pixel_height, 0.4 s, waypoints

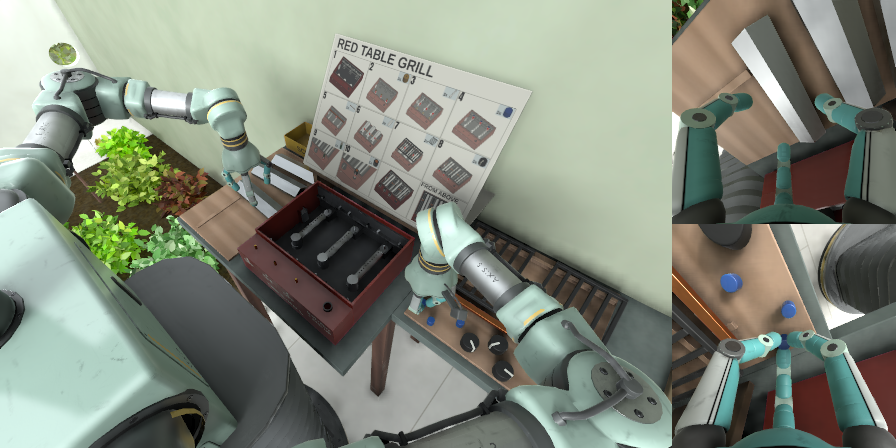R 141 658 329, 0 100 -1, -98 0 18, 10, tips 0 -12 146, 11 6 146, -12 6 146. L -268 617 653, 0 100 0, 72 0 70, 80, tips 0 48 147, 42 -24 147, -42 -24 146. Base. Camera 676, -5 77 64, 100 7 0

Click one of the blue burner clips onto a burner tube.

R422276097501500500490t500505498i493496496m507496496 L251188059500500500501t500501500i500500500m500500500 B500500500
